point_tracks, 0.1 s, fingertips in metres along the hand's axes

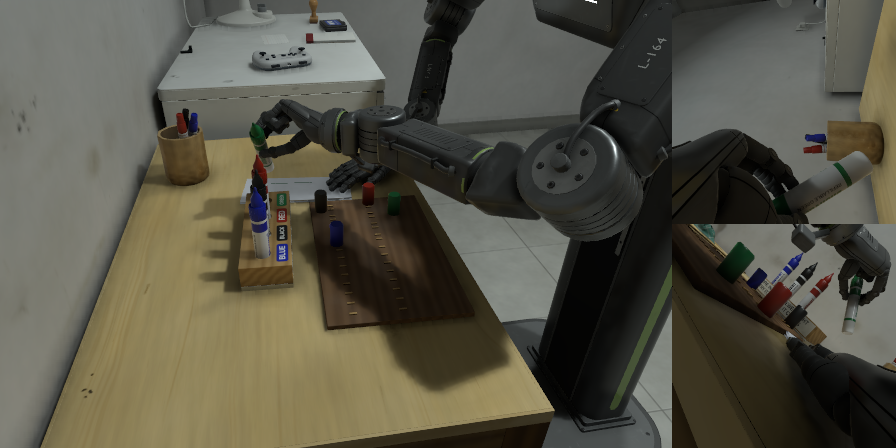R 58 -47 980, -30 91 28, -72 -3 -70, 25, tips 46 87 63, 23 120 81, 4 129 85, -15 122 82, -34 103 72. L -117 -127 788, -87 45 20, 36 85 -38, 16, tips 13 -23 104, 20 -52 105, 5 -52 105, -8 -36 47, -18 -35 43. Base. Camera 1195, -1 -84 -54
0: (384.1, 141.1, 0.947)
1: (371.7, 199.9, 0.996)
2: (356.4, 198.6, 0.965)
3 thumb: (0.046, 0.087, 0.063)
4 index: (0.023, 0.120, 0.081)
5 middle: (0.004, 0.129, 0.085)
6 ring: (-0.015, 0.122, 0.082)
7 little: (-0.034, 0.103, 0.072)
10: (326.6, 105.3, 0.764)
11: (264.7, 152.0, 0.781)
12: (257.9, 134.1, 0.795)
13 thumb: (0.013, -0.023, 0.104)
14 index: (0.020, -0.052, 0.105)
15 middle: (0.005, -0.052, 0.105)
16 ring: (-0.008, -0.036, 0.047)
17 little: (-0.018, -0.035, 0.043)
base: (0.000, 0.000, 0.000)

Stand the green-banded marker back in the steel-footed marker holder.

0: (383.8, 141.3, 0.948)
1: (371.3, 200.1, 0.996)
2: (356.7, 198.9, 0.966)
5 middle: (0.004, 0.127, 0.088)
6 ring: (-0.015, 0.121, 0.082)
10: (328.5, 113.6, 0.779)
11: (263.1, 153.6, 0.768)
12: (259.6, 146.6, 0.783)
13 thumb: (0.014, -0.034, 0.101)
14 index: (0.019, -0.046, 0.103)
15 middle: (0.005, -0.048, 0.103)
